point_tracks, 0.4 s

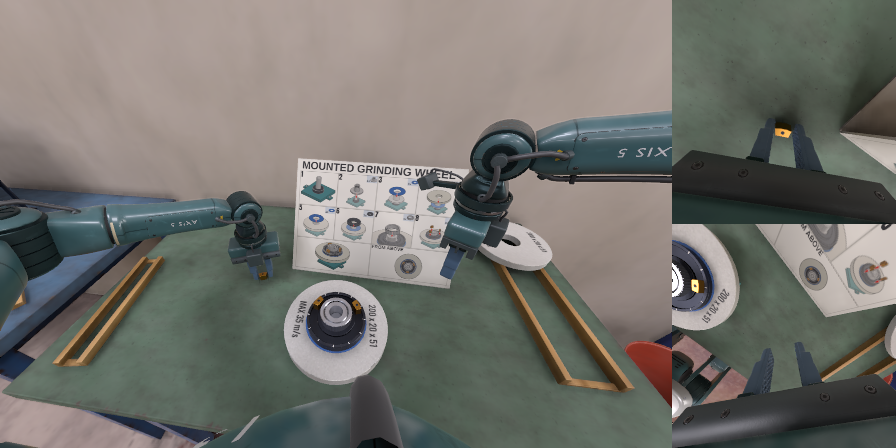R 207 72 411, 1 78 62, 61 -50 62, 30. L -195 131 611, -1 78 63, 97 -15 20, 26. Base. Camera 503, 0 -78 -62
0: (474.9, 208.3, 0.337)
1: (446.0, 272.1, 0.396)
2: (454.4, 255.1, 0.427)
10: (252.2, 239.0, 0.536)
11: (270.9, 270.3, 0.616)
12: (253.1, 273.6, 0.607)
base: (0.000, 0.000, 0.000)

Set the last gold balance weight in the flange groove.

0: (475.0, 208.3, 0.337)
1: (446.0, 272.1, 0.396)
2: (454.5, 255.1, 0.427)
10: (252.0, 238.3, 0.533)
11: (268.7, 270.3, 0.612)
12: (255.3, 272.8, 0.605)
base: (0.000, 0.000, 0.001)
